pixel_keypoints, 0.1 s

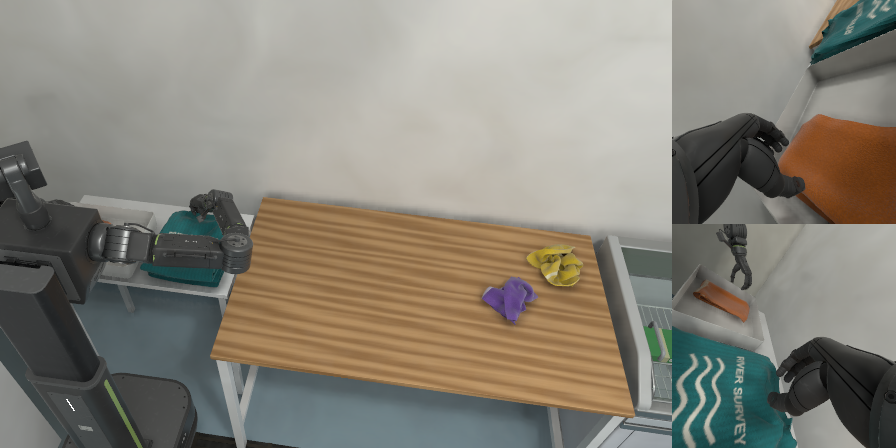R -492 -31 1992, -19 57 80, -71 -64 29, 22, tips 13 22 104, 18 57 105, 3 57 105, -10 57 102, -24 59 92. L -1021 -14 2109, 3 61 79, -67 60 -44, 44, tips 13 -11 105, 18 -68 105, 4 -68 105, -10 -69 103, -23 -69 92. Base. Camera 1651, 3 -69 -72

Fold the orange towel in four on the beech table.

R363455500368492499358479501t500500500i500500500m500501500l500501500 L223458505227496505246482504t500501500i500500501m500499501r500500500l500499500 B500500500
